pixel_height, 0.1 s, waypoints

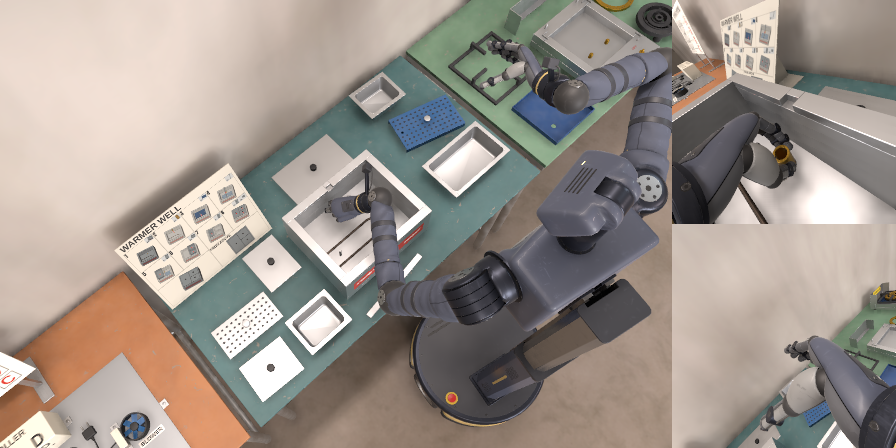R 314 1095 864, -86 45 24, 25 -5 97, 96, tips 15 -12 123, 21 106 124, 4 106 125, -13 107 122, -28 104 102. L -70 1649 750, -11 94 33, 98 5 19, 18, tips 15 -29 124, 23 -59 125, 6 -65 126, -10 -43 56, -22 -42 51. Base. Camera 1737, -5 92 38, 100 5 0

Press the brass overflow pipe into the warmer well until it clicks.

R487064642 L339205087501500501507t500504500i500495500m500496500r499501500l500500501 B500500500
